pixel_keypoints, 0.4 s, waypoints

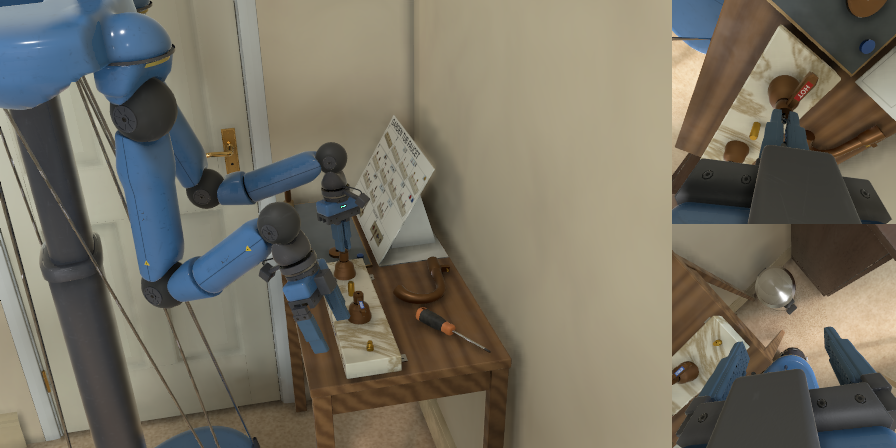R -10 192 1330, 40 87 30, -38 45 -81, 94. L 17 51 1794, 13 92 37, 82 -31 49, 8. Base. Camera 1009, -6 -88 -47

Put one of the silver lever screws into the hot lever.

R467572500 L500462500508527500502531502 B500500500
